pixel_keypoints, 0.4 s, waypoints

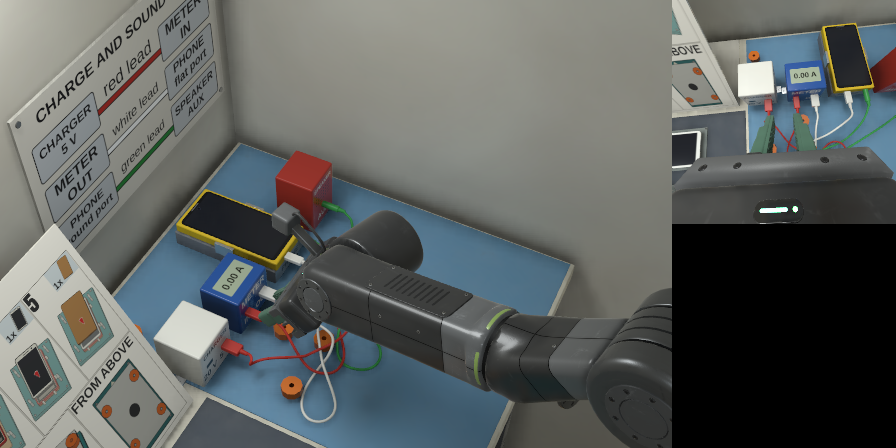R -72 101 1209, -52 31 80, 48 -67 57, 25. Camera 1089, 0 -66 -75

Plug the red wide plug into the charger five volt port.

R515550483453611484472572485
